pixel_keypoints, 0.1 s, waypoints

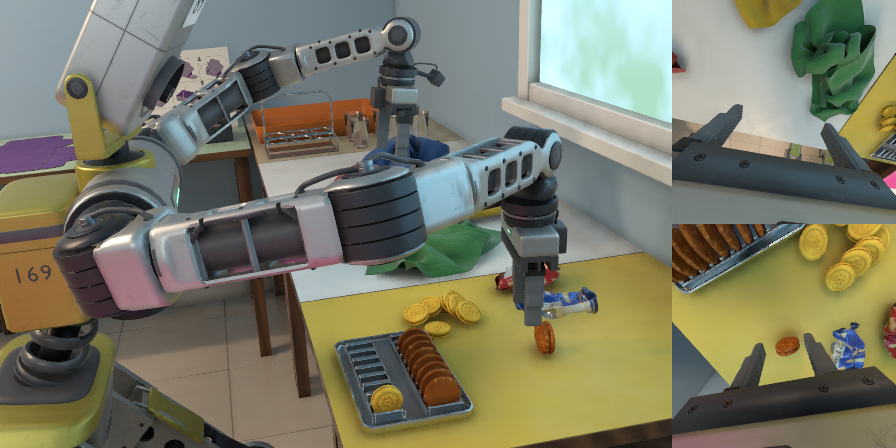R 253 107 926, 7 93 35, 1 -35 94, 54. L 104 -142 1315, -6 94 32, 21 33 -92, 110. Base. Camera 514, -7 -93 -35

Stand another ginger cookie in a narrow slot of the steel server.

R698495500705641500687603500 L558291500564399500544375500 B500500500
